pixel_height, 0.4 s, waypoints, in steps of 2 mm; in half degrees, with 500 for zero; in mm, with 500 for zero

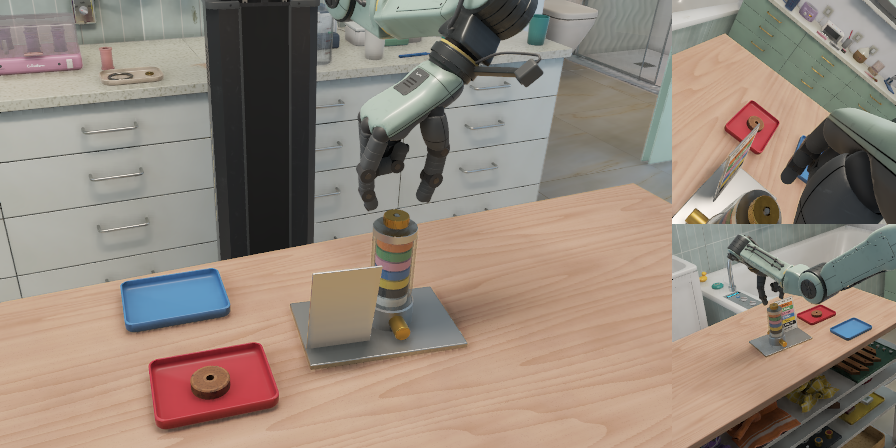R 91 385 783, 0 100 1, -94 0 -34, 34, tips 19 19 149, 20 93 150, 8 52 85, -13 51 74. Camera 1438, 1 48 88, 100 -3 0

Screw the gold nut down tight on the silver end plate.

R394165543499456500504t500497500i500503500m500501503r500498505
